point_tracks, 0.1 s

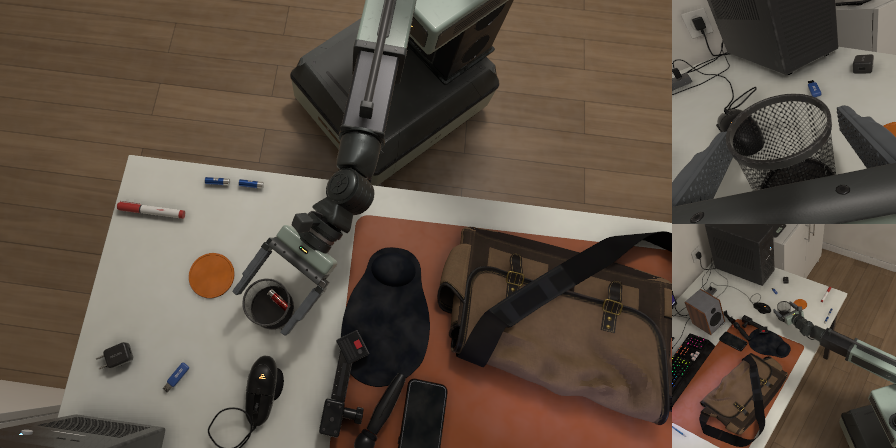R -128 149 876, -60 80 8, -78 -60 18, 101. Camera 1706, 0 -27 -96
0: (303.0, 253.1, 0.867)
1: (289.1, 328.5, 0.865)
2: (237.5, 285.4, 0.887)

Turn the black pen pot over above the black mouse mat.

0: (302.3, 255.1, 0.876)
1: (290.6, 329.1, 0.882)
2: (239.6, 287.2, 0.903)
